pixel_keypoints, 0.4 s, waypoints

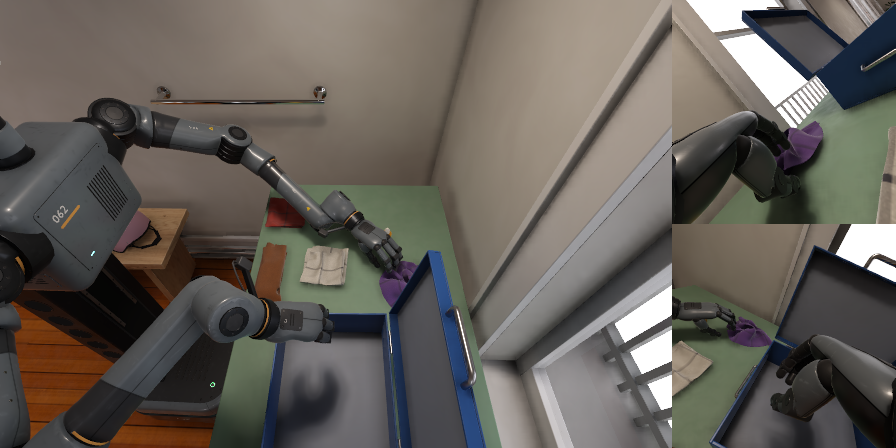R -57 199 664, 2 43 90, 100 1 -3, 22, tips 17 27 123, 25 66 125, 6 66 124, -14 66 121. L 135 118 937, 44 83 35, -57 -5 82, 40, tips 17 -19 124, 26 -75 125, 6 -75 124, -15 -76 121. Base. Camera 825, -2 -65 -76

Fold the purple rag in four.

R464628500460644500483645500t500500500i500500500m500500500r500500500 L532509506541557509557562502t500501500i500500500r500500500 B500500500
